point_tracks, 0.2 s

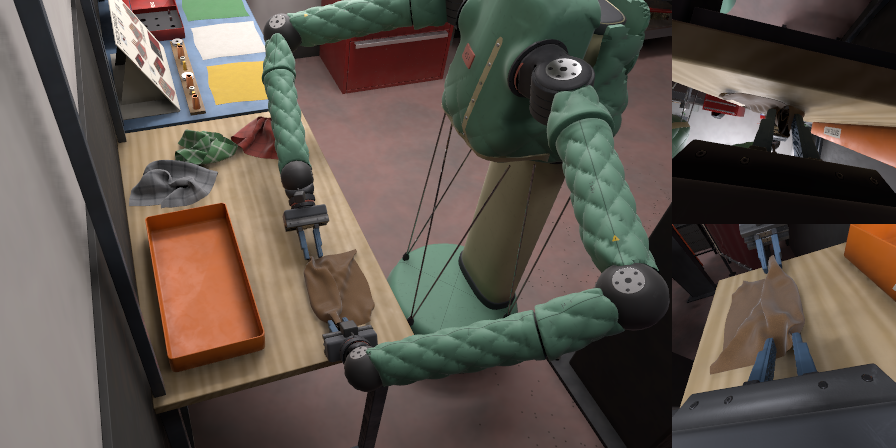R -59 77 1501, 21 96 -21, -96 16 -23, 24. L 6 233 1355, -26 -26 93, -96 16 -22, 24. Base. Camera 2011, 5 -69 -72
0: (302.8, 208.4, 1.526)
1: (320.5, 251.4, 1.506)
2: (303.7, 254.4, 1.496)
10: (352.5, 347.5, 1.243)
11: (328.5, 325.6, 1.350)
12: (346.6, 321.9, 1.360)
base: (0.000, 0.000, 0.000)

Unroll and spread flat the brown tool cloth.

0: (302.0, 204.0, 1.528)
1: (319.6, 247.0, 1.508)
2: (302.9, 249.9, 1.498)
10: (354.0, 350.0, 1.232)
11: (329.7, 327.8, 1.339)
12: (347.9, 324.1, 1.349)
